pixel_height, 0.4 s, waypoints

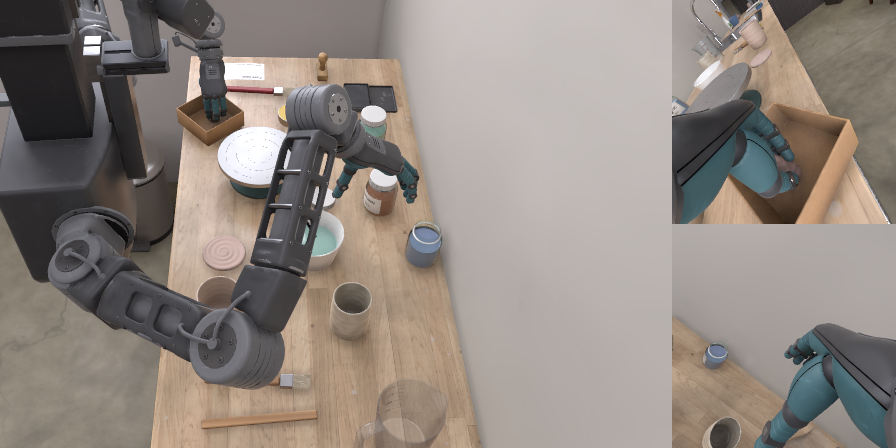R 122 839 782, 0 100 0, 99 0 17, 96, tips 15 -12 123, 21 106 124, 4 106 125, -13 107 122. L -244 1218 1384, 0 100 -1, -23 1 97, 15, tips 15 -30 124, 21 -58 126, 4 -62 125, -13 -54 122. Base. Camera 1249, 5 77 64, 100 -7 0

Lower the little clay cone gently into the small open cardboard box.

R371188409 L210112029500500500533t500515500i500479500m500484500r500481500 B500500500
